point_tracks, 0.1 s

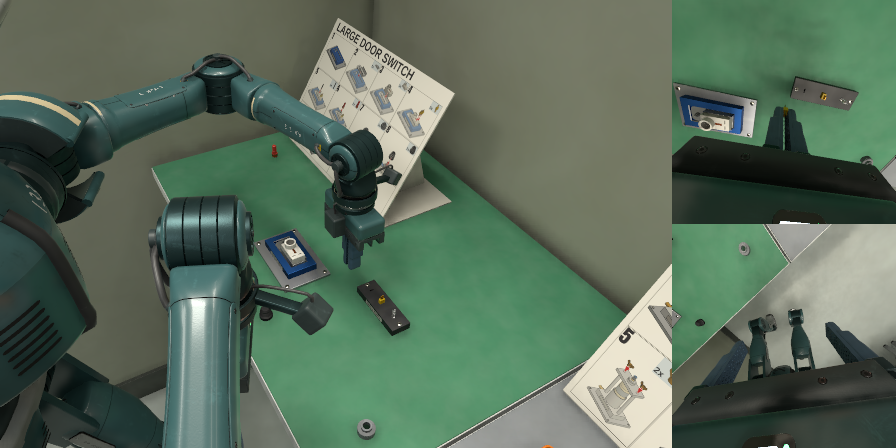R -103 167 560, -1 76 65, 6 65 -75, 110. L 27 59 920, -1 76 65, 49 57 -66, 5. Base. Camera 721, 1 -76 -65
0: (220.5, 308.6, 0.482)
1: (239.8, 333.7, 0.609)
2: (230.0, 445.4, 0.511)
10: (353.2, 202.6, 0.842)
11: (354.8, 262.6, 0.912)
12: (347.4, 253.6, 0.928)
base: (0.000, 0.000, 0.000)

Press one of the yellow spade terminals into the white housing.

0: (220.1, 308.1, 0.482)
1: (239.6, 333.3, 0.609)
2: (229.7, 444.9, 0.511)
10: (326.0, 190.3, 0.856)
11: (328.5, 249.6, 0.928)
12: (323.0, 242.6, 0.941)
